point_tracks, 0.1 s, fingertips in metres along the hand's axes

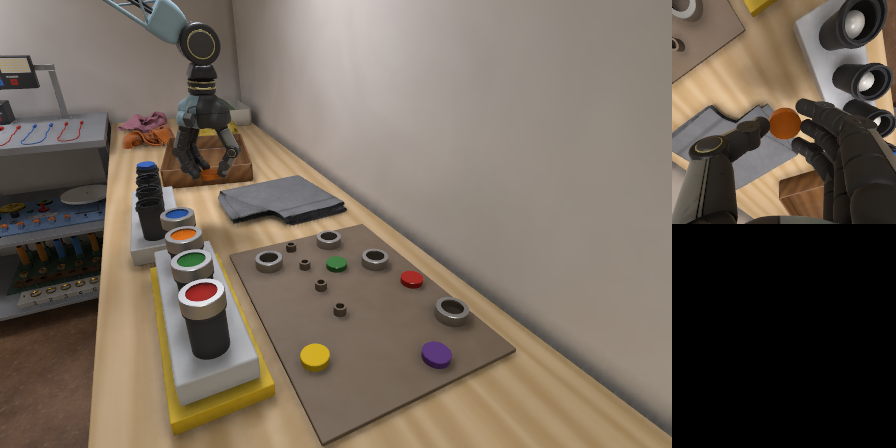R -310 -138 924, -7 88 47, -99 -10 5, 41, tips 0 -31 175, 30 23 177, 0 33 179, -30 23 177. Camera 1279, 2 -89 -46
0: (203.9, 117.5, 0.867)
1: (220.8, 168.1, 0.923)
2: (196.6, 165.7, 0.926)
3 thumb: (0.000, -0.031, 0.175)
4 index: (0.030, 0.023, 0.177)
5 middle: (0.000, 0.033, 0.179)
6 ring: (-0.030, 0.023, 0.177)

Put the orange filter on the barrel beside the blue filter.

0: (182.3, 113.5, 0.875)
1: (197.7, 163.4, 0.933)
2: (178.5, 162.6, 0.929)
3 thumb: (0.000, -0.024, 0.174)
5 middle: (0.000, 0.021, 0.176)
